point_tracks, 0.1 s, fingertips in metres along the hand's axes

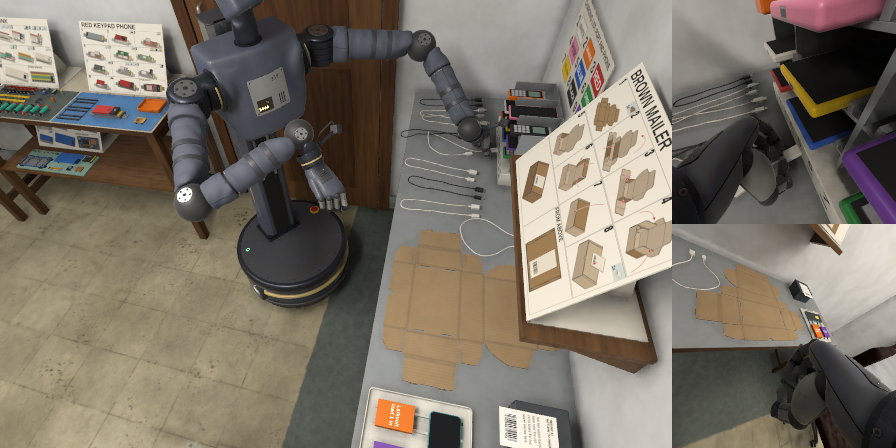R -5 -48 1120, 7 63 77, 60 59 -54, 12, tips 17 28 106, 17 66 108, 6 44 74, -10 40 66, -22 39 60. L 561 -263 1483, 49 63 60, -22 75 -62, 3, tips 14 -34 106, 18 -59 109, 7 -45 63, -10 -43 56, -22 -42 51. Base. Camera 1804, -6 -63 -77
0: (330.0, 173.7, 1.028)
1: (329.8, 202.2, 1.129)
2: (336.8, 208.8, 1.112)
3 thumb: (0.017, 0.028, 0.106)
4 index: (0.017, 0.066, 0.108)
5 middle: (0.006, 0.044, 0.074)
6 ring: (-0.010, 0.040, 0.066)
7 little: (-0.022, 0.039, 0.060)
10: (479.6, 125.2, 1.412)
11: (489.0, 152.8, 1.476)
12: (488.9, 148.7, 1.490)
13 thumb: (0.014, -0.034, 0.106)
14 index: (0.018, -0.059, 0.109)
15 middle: (0.007, -0.045, 0.063)
16 ring: (-0.010, -0.043, 0.056)
17 little: (-0.022, -0.042, 0.051)
base: (0.000, 0.000, 0.000)

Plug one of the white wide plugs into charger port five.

0: (331.1, 174.4, 1.028)
1: (330.7, 202.7, 1.129)
2: (337.8, 209.4, 1.112)
3 thumb: (0.017, 0.027, 0.106)
5 middle: (0.006, 0.044, 0.073)
7 little: (-0.021, 0.039, 0.059)
10: (482.6, 125.8, 1.409)
11: (491.8, 153.0, 1.475)
12: (491.8, 149.4, 1.487)
13 thumb: (0.020, -0.053, 0.095)
14 index: (0.023, -0.039, 0.095)
15 middle: (0.007, -0.044, 0.063)
16 ring: (-0.010, -0.044, 0.055)
17 little: (-0.021, -0.041, 0.051)
